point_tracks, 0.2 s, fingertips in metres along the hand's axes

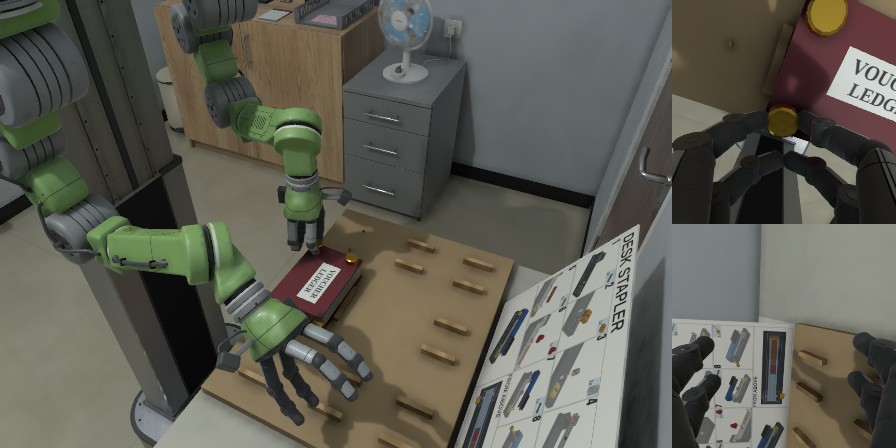R -11 229 660, 65 76 -4, -54 50 68, 114, tips 18 -65 147, 18 65 147, -18 65 147, -18 -65 146. L -57 39 1006, 3 77 64, -17 64 -75, 19, tips 19 16 146, 18 -19 146, -18 -7 142, -18 7 142. Base. Camera 1619, -3 -76 -64
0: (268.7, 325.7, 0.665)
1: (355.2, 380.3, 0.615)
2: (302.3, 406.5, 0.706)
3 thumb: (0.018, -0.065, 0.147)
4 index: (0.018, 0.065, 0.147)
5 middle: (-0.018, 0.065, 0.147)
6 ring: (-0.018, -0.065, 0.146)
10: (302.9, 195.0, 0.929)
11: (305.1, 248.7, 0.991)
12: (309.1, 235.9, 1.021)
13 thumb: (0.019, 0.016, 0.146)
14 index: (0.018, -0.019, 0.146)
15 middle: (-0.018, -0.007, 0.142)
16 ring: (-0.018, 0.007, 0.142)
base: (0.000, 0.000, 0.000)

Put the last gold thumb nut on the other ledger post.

0: (268.9, 325.7, 0.665)
1: (355.4, 380.3, 0.614)
2: (302.4, 406.6, 0.706)
3 thumb: (0.018, -0.066, 0.147)
4 index: (0.018, 0.064, 0.147)
6 ring: (-0.018, -0.066, 0.146)
10: (305.4, 192.2, 0.936)
11: (305.2, 242.5, 1.006)
12: (313.3, 236.3, 1.020)
13 thumb: (0.019, 0.008, 0.143)
14 index: (0.018, -0.006, 0.142)
